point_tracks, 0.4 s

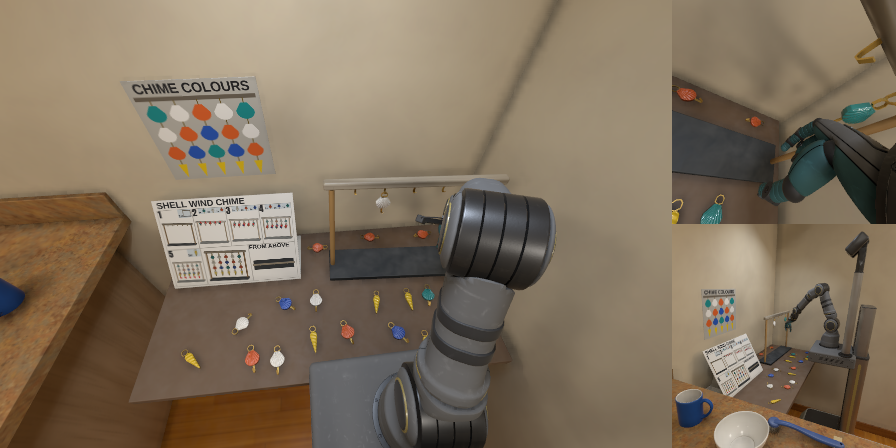R 299 39 758, -1 72 69, 45 -62 65, 33, tips 13 8 104, 13 70 105, 5 36 62. Base. Head -7 49. Camera 818, 0 -66 -75
0: (453.7, 204.3, 0.675)
1: (438.5, 242.9, 0.741)
2: (442.2, 230.9, 0.775)
3: (0.013, 0.008, 0.104)
4: (0.013, 0.070, 0.105)
5: (0.005, 0.036, 0.062)
base: (0.000, 0.000, 0.000)
head: (-0.118, 0.848)

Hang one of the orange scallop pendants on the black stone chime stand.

0: (426.7, 208.8, 0.788)
1: (430.0, 239.5, 0.858)
2: (425.5, 227.1, 0.893)
